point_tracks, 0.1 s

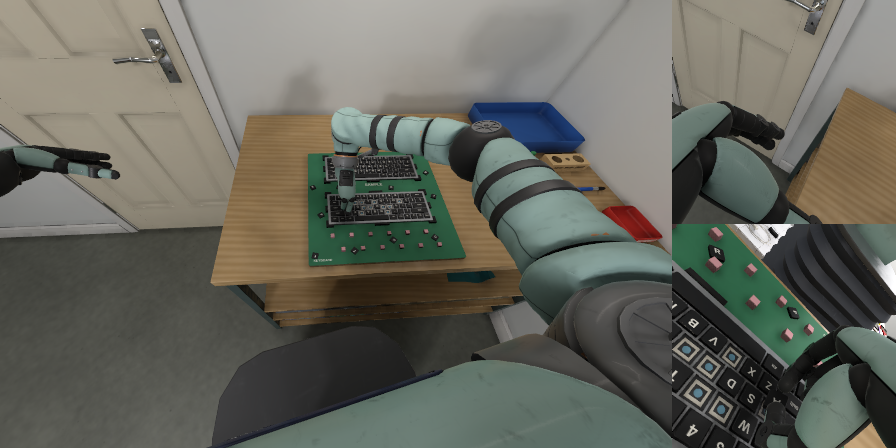R 28 -46 640, -5 54 84, -4 84 -54, 5, tips 14 26 90, 15 50 91, 5 37 54. L -346 -87 348, 66 -7 75, 71 37 -59, 81, tips 13 10 103, 18 -89 104, 3 -89 105. Camera 1360, 3 -54 -84
0: (349.5, 175.5, 0.539)
1: (345.1, 202.7, 0.646)
2: (345.0, 209.9, 0.633)
3: (0.014, 0.026, 0.090)
4: (0.015, 0.050, 0.091)
5: (0.005, 0.037, 0.054)
10: (-46.2, 153.4, 0.258)
11: (109.3, 173.6, 0.318)
12: (101.0, 158.5, 0.378)
13: (0.013, 0.010, 0.103)
14: (0.018, -0.089, 0.104)
15: (0.003, -0.089, 0.105)

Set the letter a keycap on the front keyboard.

0: (347.0, 175.5, 0.543)
1: (343.3, 203.2, 0.650)
2: (343.6, 209.0, 0.639)
3: (0.015, 0.030, 0.089)
4: (0.016, 0.046, 0.090)
10: (-46.1, 153.4, 0.258)
11: (109.5, 173.5, 0.318)
12: (101.2, 158.4, 0.378)
